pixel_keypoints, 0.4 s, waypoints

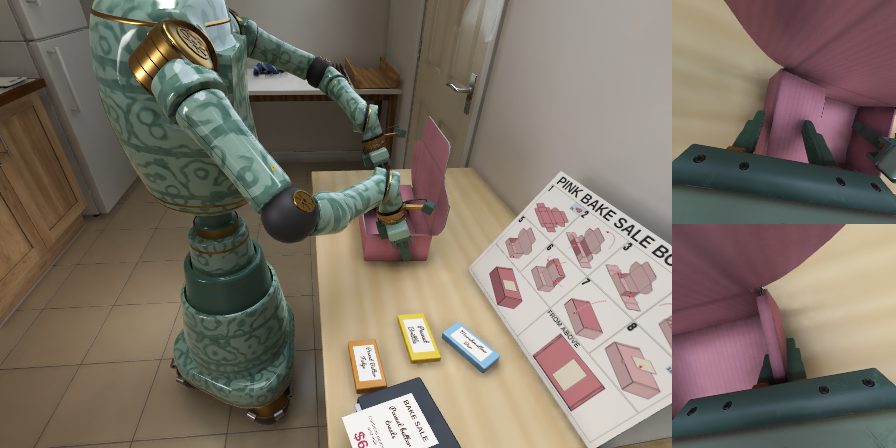R 177 77 913, 34 77 54, 2 57 -82, 9. L 157 -110 1060, 36 87 34, 3 36 -93, 52. Base. Camera 603, 1 -82 -57

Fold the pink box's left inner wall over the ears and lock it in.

R556495505567545501568553508 L541402491555464513551448507 B500500500
